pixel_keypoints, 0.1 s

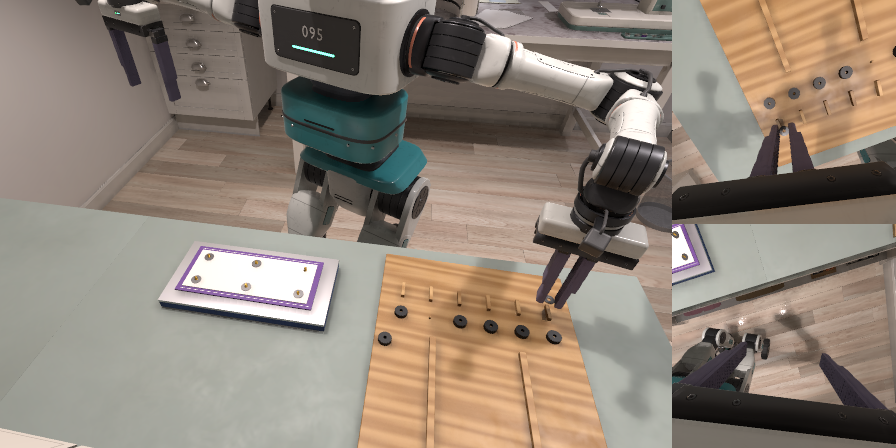R -401 -301 864, 0 74 67, -82 -38 42, 128. L 358 120 655, 0 74 67, -90 -28 32, 16. Base. Camera 587, 0 -74 -67

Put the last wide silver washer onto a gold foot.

R299207500 L718511485682585486701595488 B500500500
